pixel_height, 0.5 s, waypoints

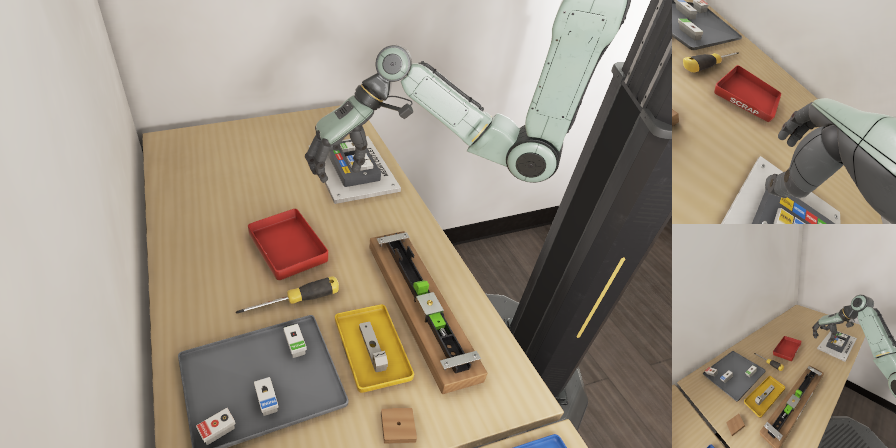R 16 688 934, 0 100 1, -94 0 -33, 62, tips 19 16 149, 31 97 150, 9 97 150, -13 48 80. Base. Camera 776, 1 68 74, 100 -1 0

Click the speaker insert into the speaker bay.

R307219100499490501501t500499500i500500500m500500500r500500500 B500500500
